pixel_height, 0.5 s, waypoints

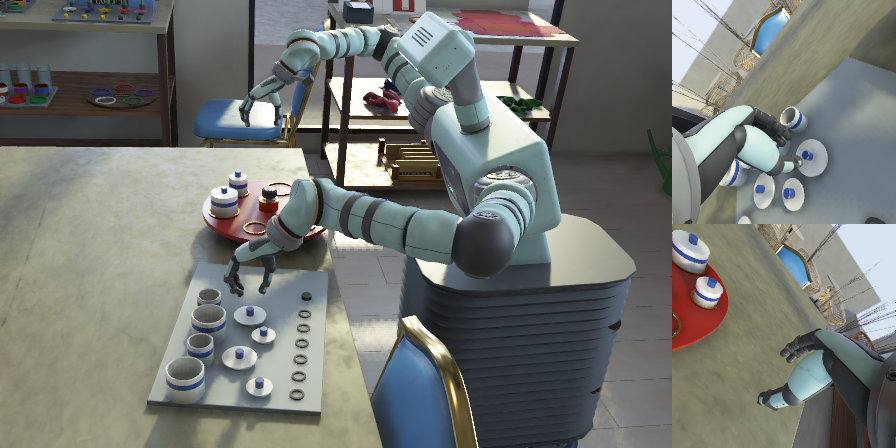R -140 614 1634, 0 100 0, -97 0 -24, 57, tips 13 4 105, 17 74 105, 3 74 105. L -100 689 1018, 0 100 0, 100 0 7, 25, tips 13 -21 105, 18 -58 106, 3 -58 106. Base. Camera 765, 3 48 88, 100 -7 0

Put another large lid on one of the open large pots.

R261121151500500500501t500499500i500500500m500500500 L249307034500499500493t500496500i500504500m500504500 B500500500
